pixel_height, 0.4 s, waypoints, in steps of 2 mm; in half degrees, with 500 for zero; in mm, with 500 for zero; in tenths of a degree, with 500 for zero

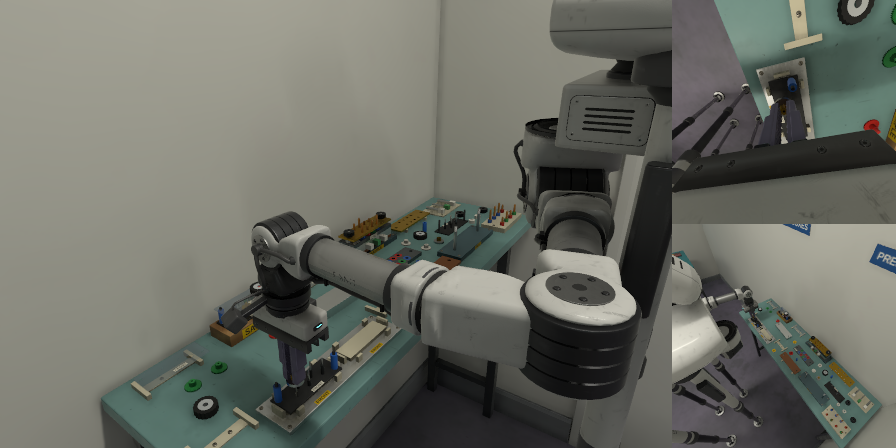R -87 479 565, -1 100 0, -78 -1 63, 9. Base. Camera 1347, -2 39 92, 100 5 0

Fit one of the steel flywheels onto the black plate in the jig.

R293374431500500500491 B500500500
